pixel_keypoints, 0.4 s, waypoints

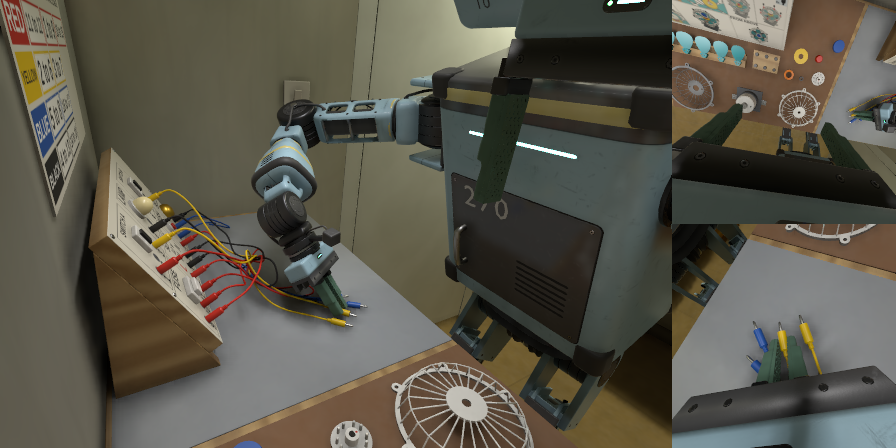R 4 160 688, 50 86 11, -39 35 -85, 11. L 142 -5 211, -7 91 41, -48 -39 78, 110. Base. Camera 441, 7 -91 -41

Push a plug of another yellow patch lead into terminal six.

R471533490504608483500616497 L824136501 B500500500
